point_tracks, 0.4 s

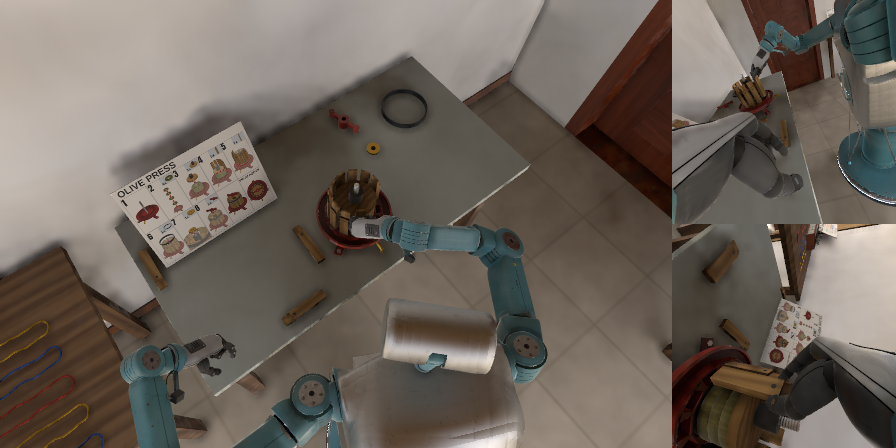R 70 -14 1294, -10 -34 94, -99 9 -8, 13, tips 15 27 124, 15 65 125, 6 45 63. L -275 342 1122, 26 60 76, -63 70 -34, 20, tips 15 -23 124, 15 -72 126, 6 -43 74. Base. Camera 2107, 1 -43 -90
0: (366.8, 233.3, 1.181)
1: (365.4, 217.6, 1.295)
2: (353.9, 218.6, 1.292)
3: (0.015, 0.027, 0.124)
4: (0.015, 0.065, 0.125)
5: (0.006, 0.045, 0.063)
10: (199.9, 342.3, 1.031)
11: (217.7, 368.4, 1.115)
12: (229.1, 355.3, 1.128)
13: (0.015, -0.023, 0.124)
14: (0.015, -0.072, 0.126)
15: (0.006, -0.043, 0.074)
base: (0.000, 0.000, 0.000)

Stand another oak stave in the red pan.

0: (366.8, 231.3, 1.190)
1: (363.1, 216.1, 1.303)
2: (356.2, 216.7, 1.301)
3: (0.015, 0.038, 0.122)
4: (0.016, 0.055, 0.123)
10: (199.9, 342.3, 1.031)
11: (217.6, 368.4, 1.115)
12: (229.1, 355.4, 1.128)
15: (0.006, -0.044, 0.074)
